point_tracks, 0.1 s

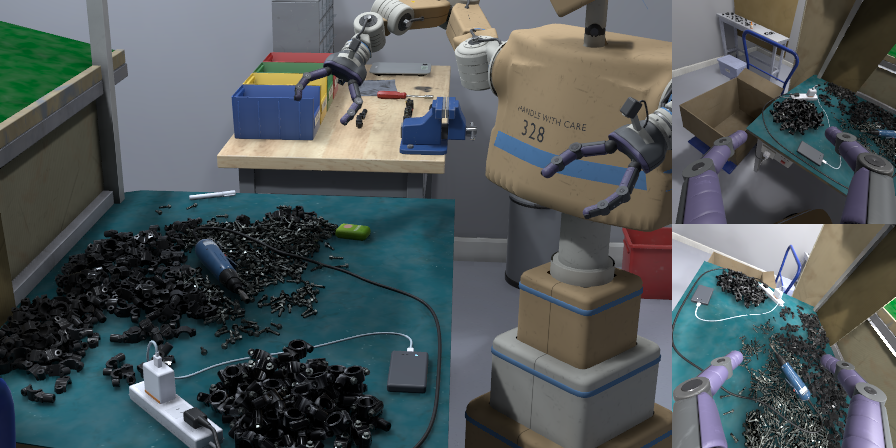R -30 -242 2112, -44 74 -50, -88 -46 9, 91, tips 0 -56 146, 0 51 147. L 345 -49 1496, -83 55 -2, -39 -56 73, 91, tips 0 56 146, 0 -51 147. Camera 877, -1 -93 -36
0: (345.7, 66.6, 2.172)
1: (344.0, 117.5, 2.106)
2: (296.7, 93.3, 2.117)
3: (0.000, -0.056, 0.146)
4: (0.000, 0.051, 0.147)
10: (639.4, 144.4, 1.499)
11: (550.7, 169.6, 1.537)
12: (593.1, 210.4, 1.456)
13: (0.000, 0.056, 0.146)
14: (0.000, -0.051, 0.147)

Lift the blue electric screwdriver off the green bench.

0: (328.7, 79.0, 2.170)
1: (321.3, 130.3, 2.111)
2: (281.7, 109.8, 2.123)
3: (0.000, -0.049, 0.146)
4: (0.000, 0.039, 0.147)
10: (639.3, 144.5, 1.499)
11: (552.6, 171.7, 1.533)
12: (590.8, 208.3, 1.460)
13: (0.000, 0.049, 0.146)
14: (0.000, -0.047, 0.147)
